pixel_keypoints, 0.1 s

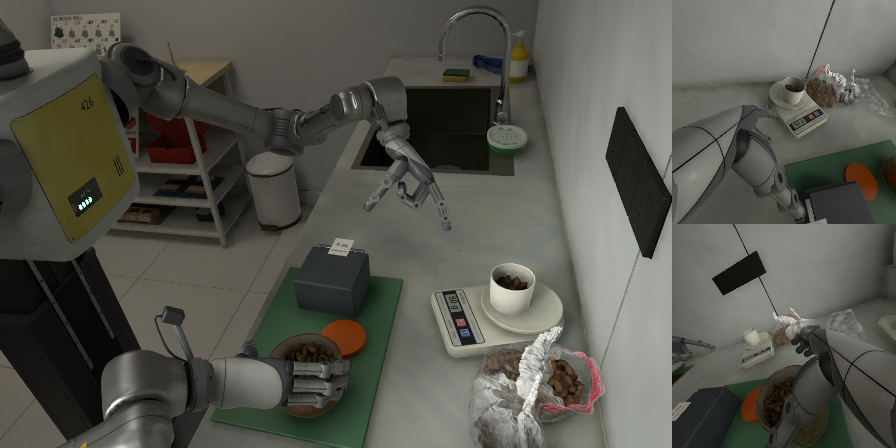R -60 193 734, 39 -5 92, 91 16 -38, 104, tips 7 -28 125, 25 137 117, 6 131 123, -11 132 119. L 121 -15 942, -35 94 6, -94 -35 3, 85, tips 9 10 133, 28 -143 117, 5 -40 74, -10 -38 68. Base. Camera 686, -10 -82 -57

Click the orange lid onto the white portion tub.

R421685489426655491499683493t500498498i500498502m500500500r500500500 L583399500535472500589502500t500500500i499499500m500500501r500500500 B500500500
